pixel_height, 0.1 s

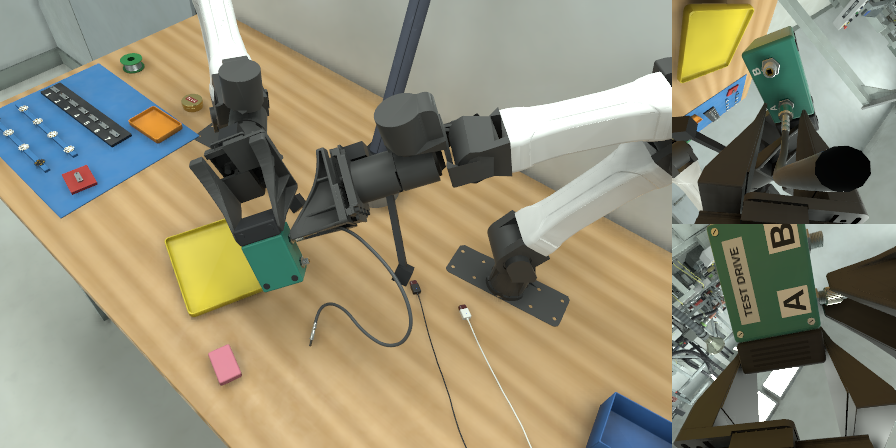R -93 520 425, 7 -3 -100, 92 -39 8, 60. L -35 531 426, -92 38 -5, -28 -77 -57, 32. Camera 719, 1 77 64, 100 -2 0

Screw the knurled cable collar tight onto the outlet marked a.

R258228199500500500490 L301233188547480502500
